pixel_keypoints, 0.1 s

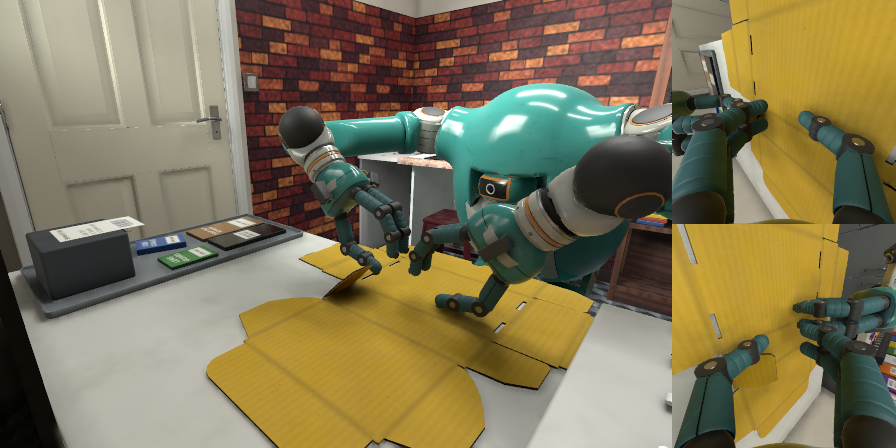R 66 43 515, 51 81 -27, 49 -54 -69, 34, tips 0 -26 146, 12 26 146, -12 26 146. L 129 77 484, -51 50 70, 48 84 -25, 33, tips 0 25 145, 12 -26 146, -12 -26 146. Base. Camera 252, -2 -96 -30

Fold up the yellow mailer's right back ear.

R510424557538534569562506566t500499500i500500500m500500500 L673525501612625497583553506t500519503i500500501m500500501 B500500500
